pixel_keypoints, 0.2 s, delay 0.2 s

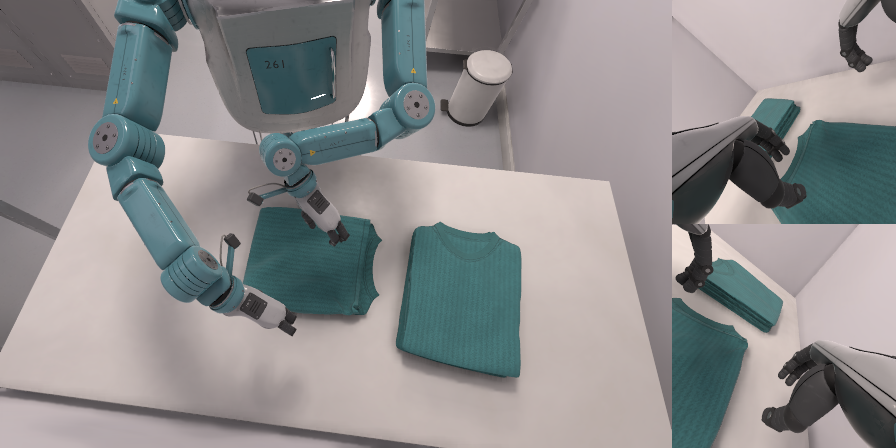R -129 189 676, -1 39 92, 88 44 -18, 46, tips 15 17 124, 21 77 125, 4 77 125. L -30 19 746, -1 40 91, -80 -55 23, 46, tips 15 -16 124, 21 -77 125, 4 -77 125. Base. Camera 860, 1 -40 -92

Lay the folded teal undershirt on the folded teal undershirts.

R426619500425623499450644501t500500500i500500500m500500500 L484476500474498501498523499t500500500i500500500m500501500 B487455626
